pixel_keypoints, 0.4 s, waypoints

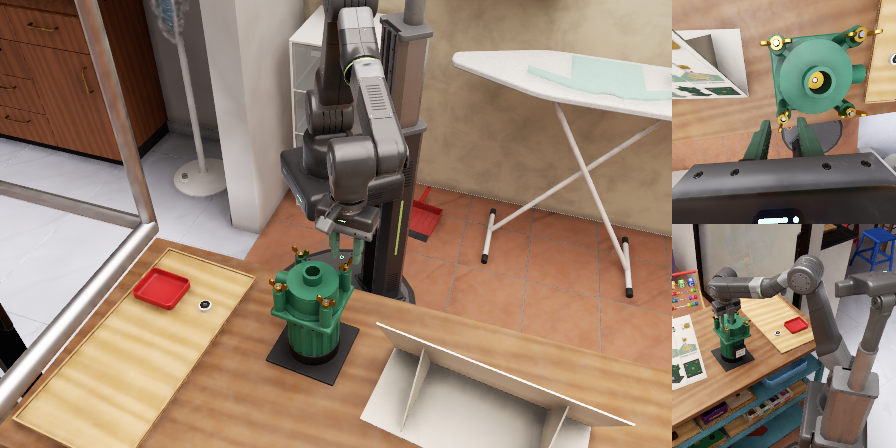R 19 59 1081, -1 74 67, -92 -27 28, 34. Base. Camera 1037, 2 -74 -67

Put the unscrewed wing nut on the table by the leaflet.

R511489516521562515496550515
